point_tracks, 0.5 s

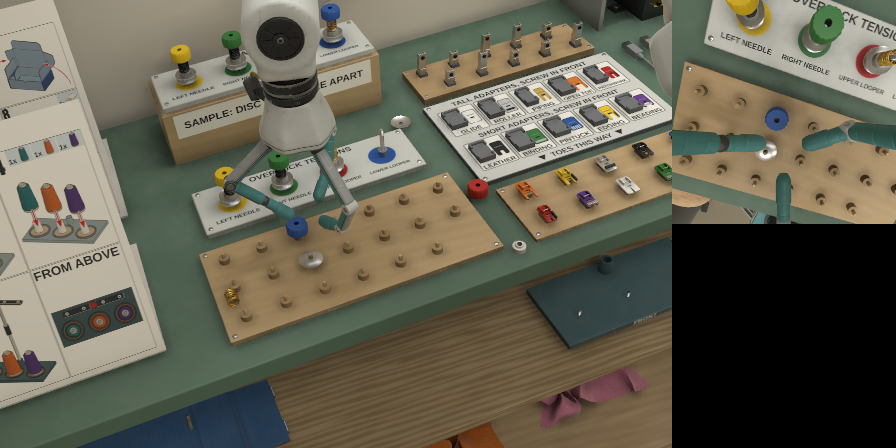R -29 1 999, 9 71 70, 98 -18 6, 40, tips 0 -26 168, 22 13 168, -23 13 168. Base. Camera 732, -9 -71 -70
0: (300.3, 150.5, 0.915)
1: (288.6, 228.5, 0.997)
2: (335.3, 219.7, 1.001)
3: (0.000, -0.026, 0.168)
4: (0.022, 0.013, 0.168)
5: (-0.023, 0.013, 0.168)
base: (0.000, 0.000, 0.000)

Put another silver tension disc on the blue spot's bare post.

0: (299.1, 179.9, 0.916)
1: (288.1, 256.8, 0.997)
2: (334.0, 245.2, 1.004)
3: (0.000, -0.027, 0.167)
4: (0.023, 0.013, 0.167)
